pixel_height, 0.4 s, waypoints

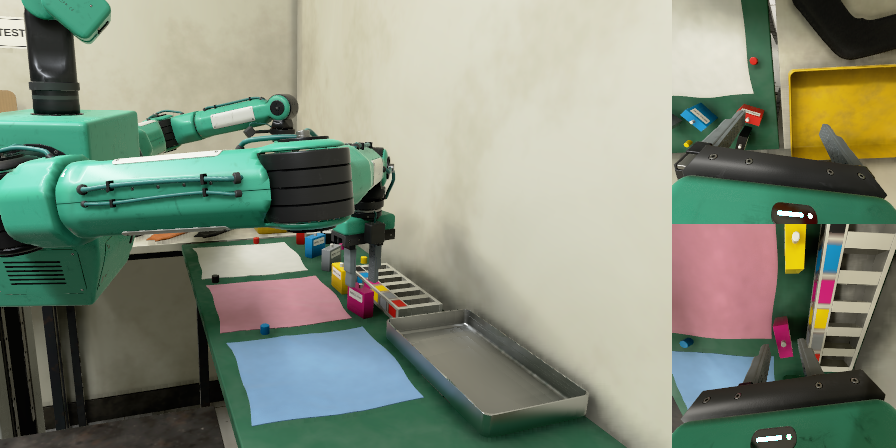R 56 355 981, 0 100 0, 85 0 53, 41. L -142 281 1525, 0 100 0, -11 0 99, 110. Base. Camera 428, 1 25 97, 100 -2 0

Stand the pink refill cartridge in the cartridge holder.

R361288050500500500500 L282183147500500500500 B500500500
